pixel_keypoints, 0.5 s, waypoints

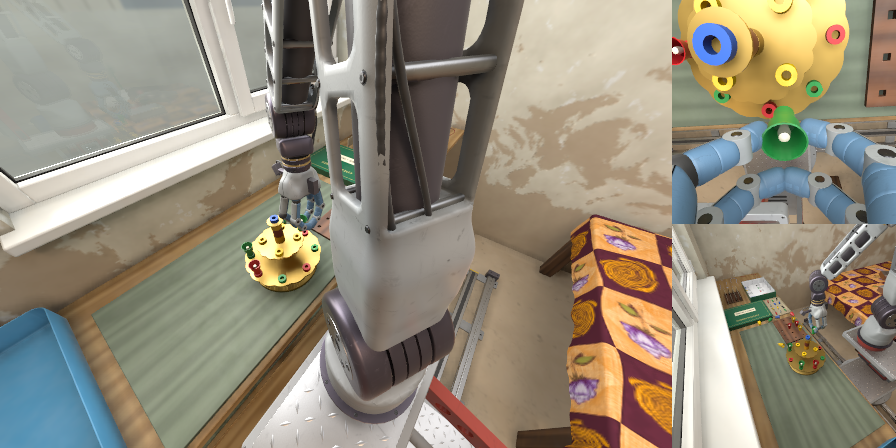R -78 -4 567, 2 78 62, 65 -48 58, 18, tips 18 -16 145, 18 18 146, -18 4 141, -18 -5 141. Base. Head -53 45. Camera 623, 0 -71 -71

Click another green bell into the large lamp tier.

R425478369436550385446543364t501537476i500447459m500462469r500538469 B500500500
